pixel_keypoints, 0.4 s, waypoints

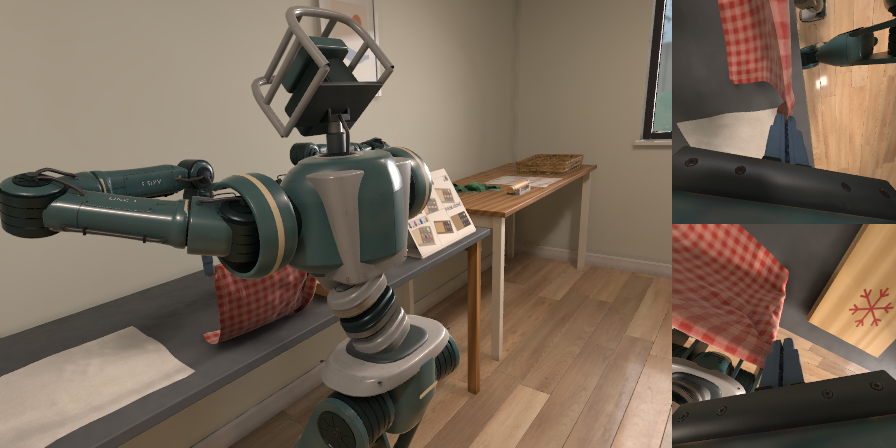R -66 22 1177, 7 97 25, 4 -25 97, 2. L -279 98 958, 7 97 25, 39 21 -90, 2. Base. Camera 1336, -8 -97 -25

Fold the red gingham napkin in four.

R470408483473476479473473486 L361440481369523484369521478 B500500500
